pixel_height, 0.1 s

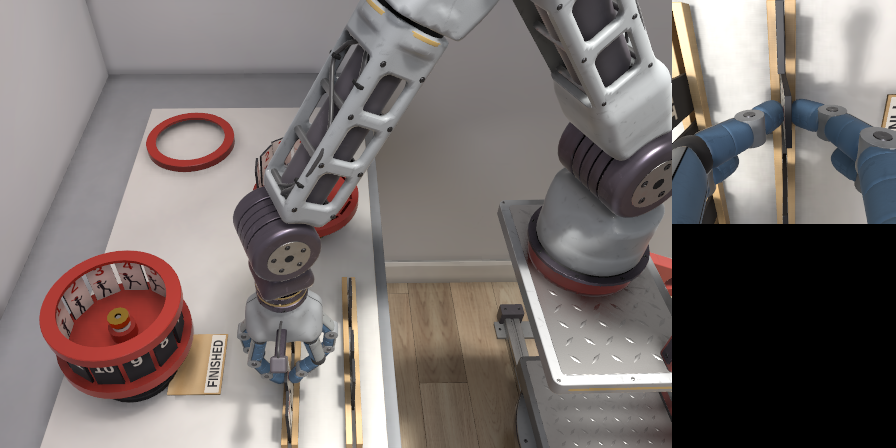R -62 718 440, 0 100 0, -100 0 -2, 2, tips 18 -7 146, 18 11 147, -18 41 147, -18 -41 146. Base. Camera 807, 0 72 70, 100 0 0

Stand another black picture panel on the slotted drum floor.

R288360092500500500498t500500499i500495498m500500500r500500500 B500500500
